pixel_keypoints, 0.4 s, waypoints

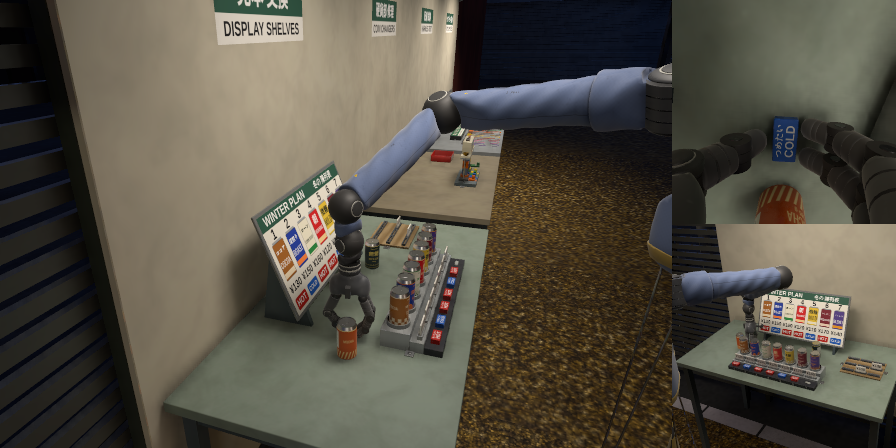R 40 289 1317, 2 92 38, 99 4 -14, 31, tips 0 -28 176, 15 25 178, -15 26 178. Base. Camera 797, -1 -92 -38

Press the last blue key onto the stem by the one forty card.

R513597500506652500521654501t500505501i500496501m500496501 B500500500
